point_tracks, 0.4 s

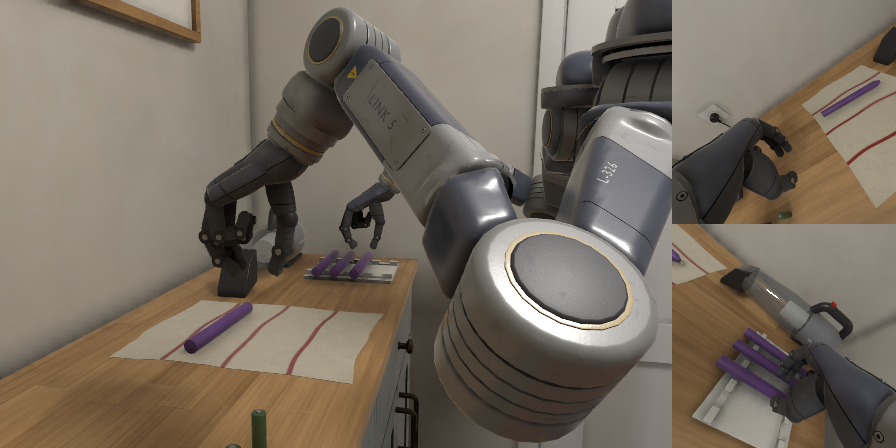R 61 41 1207, 0 99 16, -98 -3 22, 29, tips 15 24 125, 24 68 125, 6 69 125, -10 40 66, -21 39 59. L -87 41 582, 2 97 26, 97 4 -25, 29, tips 15 -25 124, 24 -68 126, 7 -69 125, -10 -40 66, -22 -39 60. Base. Camera 1178, 0 -99 -16
0: (362.6, 187.8, 1.188)
1: (373.1, 241.9, 1.202)
2: (351.4, 241.0, 1.212)
3: (0.015, 0.024, 0.125)
4: (0.024, 0.068, 0.125)
5: (0.006, 0.069, 0.125)
6: (-0.010, 0.040, 0.066)
7: (-0.021, 0.039, 0.059)
10: (246.9, 149.3, 0.552)
11: (275.5, 262.3, 0.576)
12: (233.1, 259.6, 0.588)
13: (0.015, -0.025, 0.124)
14: (0.024, -0.068, 0.126)
15: (0.007, -0.069, 0.125)
16: (-0.010, -0.040, 0.066)
17: (-0.022, -0.039, 0.060)
base: (0.000, 0.000, 0.000)

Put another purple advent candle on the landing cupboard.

0: (362.1, 200.3, 1.191)
1: (372.5, 254.2, 1.204)
2: (350.9, 253.2, 1.215)
5: (0.006, 0.068, 0.125)
10: (247.1, 149.2, 0.552)
11: (275.6, 262.2, 0.576)
12: (233.3, 259.5, 0.588)
14: (0.024, -0.069, 0.126)
16: (-0.010, -0.041, 0.066)
17: (-0.022, -0.039, 0.059)
